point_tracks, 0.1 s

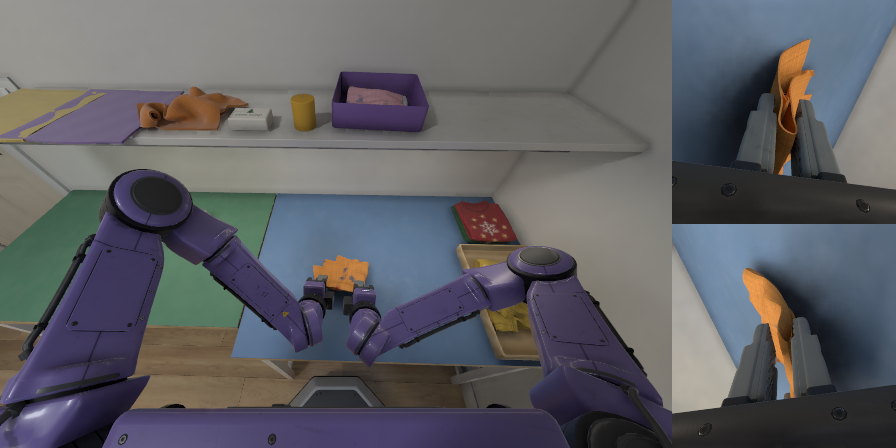R 64 183 634, 0 -18 98, -8 98 18, 18. L -40 173 659, 13 -18 98, 2 -98 -18, 18. Base. Head 0 50. Camera 660, 0 -64 -77
0: (362.7, 311.5, 0.516)
1: (358.3, 281.3, 0.630)
2: (356.9, 293.7, 0.637)
10: (312.1, 303.1, 0.542)
11: (321.6, 275.7, 0.655)
12: (321.4, 287.7, 0.662)
base: (0.000, 0.000, 0.000)
head: (0.000, 0.873)

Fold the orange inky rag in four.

0: (365.7, 318.6, 0.480)
1: (360.4, 286.2, 0.596)
2: (359.0, 299.4, 0.602)
10: (308.3, 308.8, 0.507)
11: (318.8, 279.7, 0.622)
12: (318.5, 292.5, 0.627)
